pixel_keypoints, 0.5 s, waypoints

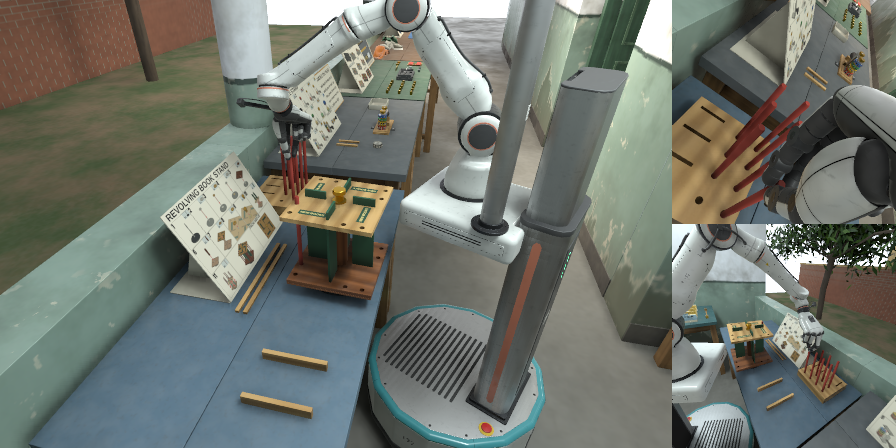R -160 -243 1412, 2 83 55, 24 -54 80, 0, tips 22 55 176, 34 73 178, 9 78 178, -14 58 81, -31 59 73. Base. Camera 816, -1 -84 -55

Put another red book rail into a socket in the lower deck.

R448308454450364456452361457t499508497i499497499m500496498r499503498l500500500 B500500500
